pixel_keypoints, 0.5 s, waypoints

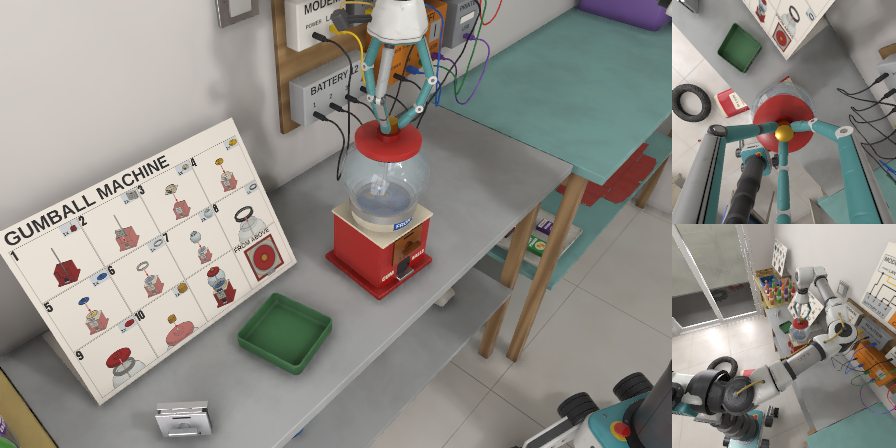R 85 -161 895, -1 73 68, 38 -63 68, 20, tips 0 -16 197, 15 9 198, -15 7 198. Base. Camera 802, 0 -74 -68

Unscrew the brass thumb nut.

R558238500564355500540336499t500529488i464476480m540481479 B500500500
